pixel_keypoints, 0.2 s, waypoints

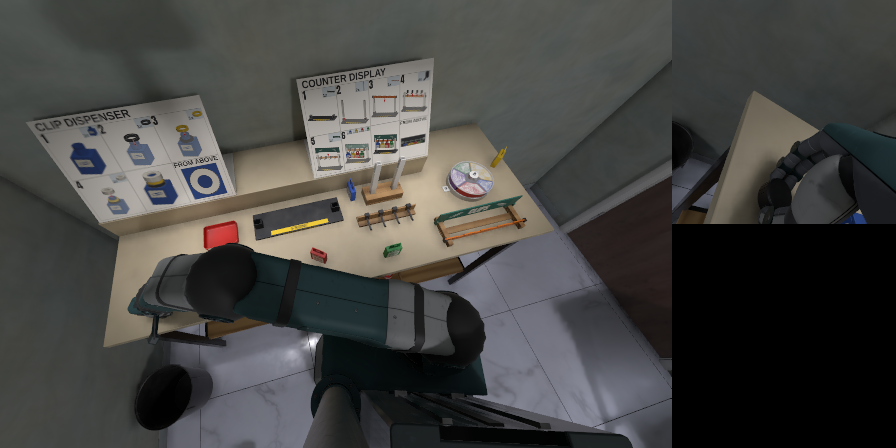R -511 258 755, 0 47 88, -99 -12 7, 24, tips 15 26 124, 24 65 125, 7 66 125. Base. Head 2 62. Camera 804, 0 -47 -88

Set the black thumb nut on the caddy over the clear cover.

R295617492329630494320628492t501510498i499495499m499495498 B500500501 E500496
